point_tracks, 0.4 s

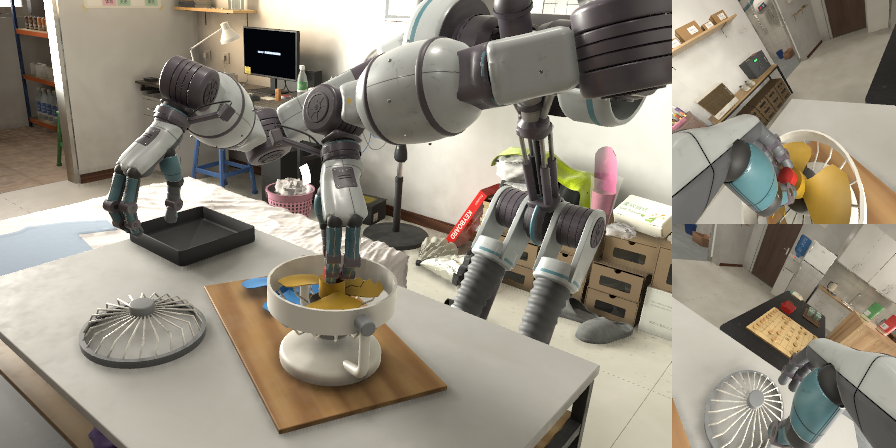R -324 -9 1079, -3 94 35, -64 26 -73, 57, tips 21 19 153, 34 96 155, 9 96 154. L -1 69 974, -4 93 37, -26 -37 89, 15, tips 22 -37 153, 33 -76 154, 9 -69 153. Camera 586, 3 -93 -36
0: (145.1, 151.5, 1.037)
1: (168.9, 212.8, 1.107)
2: (131.7, 223.7, 1.051)
3: (0.021, 0.019, 0.153)
4: (0.034, 0.096, 0.155)
5: (0.009, 0.096, 0.154)
10: (337.9, 195.0, 0.930)
11: (331.7, 261.6, 0.990)
12: (337.4, 271.2, 0.958)
13: (0.022, -0.037, 0.153)
14: (0.033, -0.076, 0.154)
15: (0.009, -0.069, 0.153)

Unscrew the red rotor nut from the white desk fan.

0: (144.9, 151.5, 1.037)
1: (168.7, 212.8, 1.107)
2: (131.5, 223.7, 1.052)
10: (336.4, 194.1, 0.931)
11: (330.2, 264.1, 0.980)
12: (338.5, 268.3, 0.966)
13: (0.026, -0.061, 0.145)
14: (0.031, -0.060, 0.148)
15: (0.009, -0.066, 0.151)
